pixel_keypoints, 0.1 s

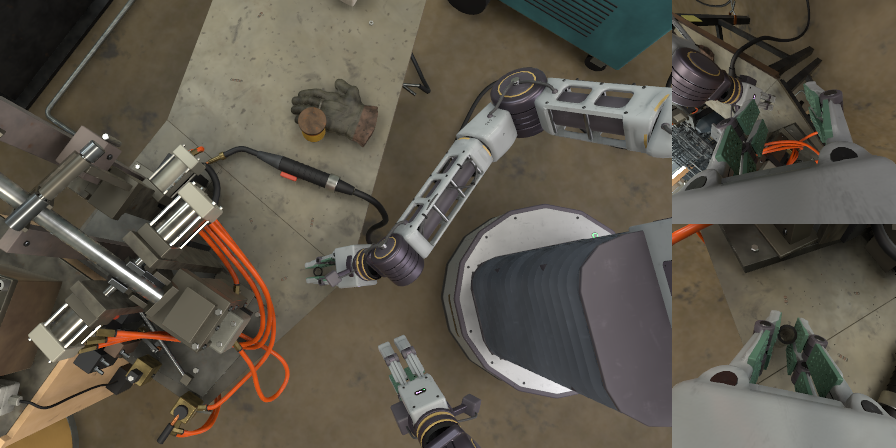R -37 103 1022, -64 17 75, -10 -99 14, 19. L 113 244 822, -22 -35 91, 31 86 41, 60. Camera 1082, 0 -13 -99

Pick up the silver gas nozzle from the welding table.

R519560500482576502481562499 L590778500
